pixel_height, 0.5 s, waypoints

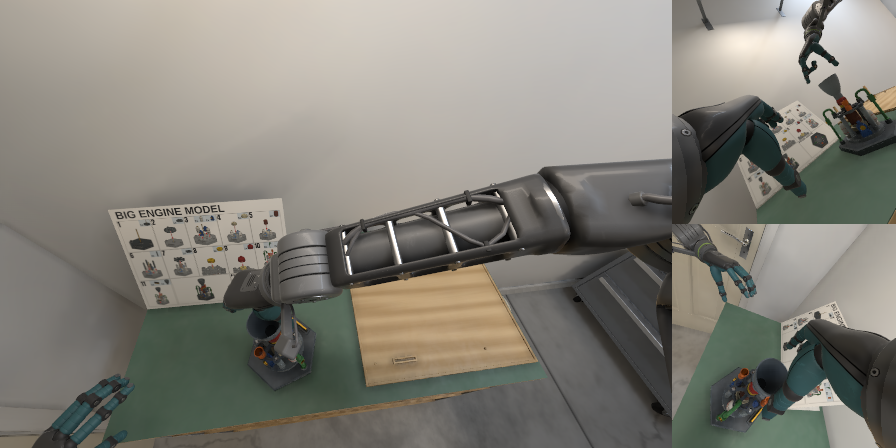R -136 457 154, 0 100 0, -97 0 24, 69, tips 15 -11 123, 15 103 124, 6 44 74, -10 40 67. L -390 573 16, 34 64 68, -27 76 -58, 96, tips 15 12 123, 21 -106 124, 4 -106 125, -13 -107 122. Base. Camera 722, 0 78 62, 100 0 0

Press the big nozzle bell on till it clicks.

R262320240500500500472t500517502i500484502m500500500r500500499 L121413149 B500500500
